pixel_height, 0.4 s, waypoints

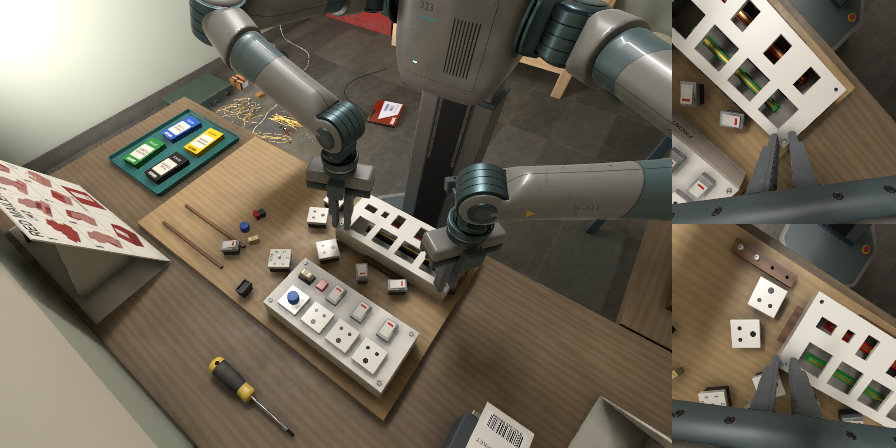R -5 652 515, 0 100 -1, 96 0 -26, 16. L 200 653 357, 0 100 0, 96 0 28, 16. Base. Camera 727, -2 79 62, 100 3 0

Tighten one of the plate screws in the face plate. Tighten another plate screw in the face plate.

R341221075500430501484 L444281075500429500484 B500500500
